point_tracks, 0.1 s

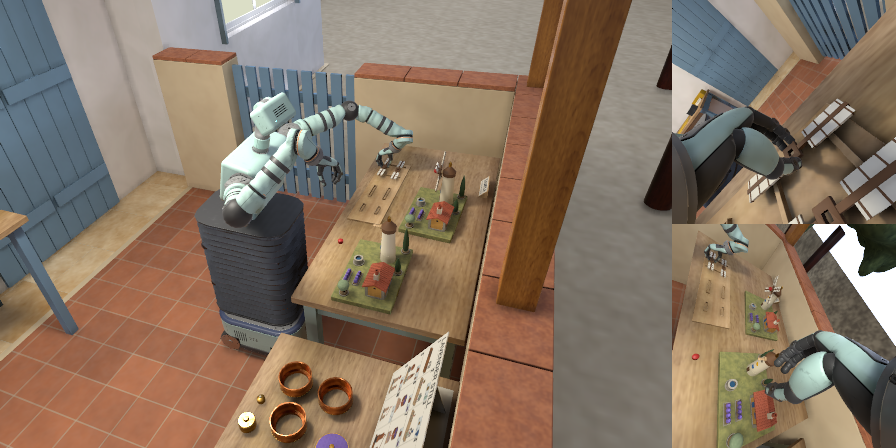R -22 -141 1559, 5 80 60, 90 -29 31, 23, tips 12 21 105, 20 57 105, 6 57 105. L 244 -293 2346, 4 80 60, 93 20 -32, 17, tips 13 -24 104, 20 -53 106, 5 -54 105. Base. Camera 1231, -4 -80 -60
0: (326.3, 148.4, 1.487)
1: (322.5, 182.4, 1.552)
2: (334.2, 179.0, 1.566)
3: (0.012, 0.021, 0.105)
4: (0.020, 0.057, 0.105)
5: (0.006, 0.057, 0.105)
10: (384.4, 142.7, 2.274)
11: (387.5, 164.9, 2.340)
12: (380.3, 163.7, 2.353)
13: (0.013, -0.024, 0.104)
14: (0.020, -0.053, 0.106)
15: (0.005, -0.054, 0.105)
base: (0.000, 0.000, 0.000)

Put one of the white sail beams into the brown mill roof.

0: (326.3, 148.4, 1.487)
1: (322.4, 182.4, 1.552)
2: (334.2, 179.0, 1.566)
10: (384.4, 139.5, 2.264)
11: (386.1, 161.6, 2.333)
12: (381.7, 160.9, 2.340)
13: (0.014, -0.036, 0.101)
14: (0.019, -0.046, 0.104)
15: (0.005, -0.049, 0.103)
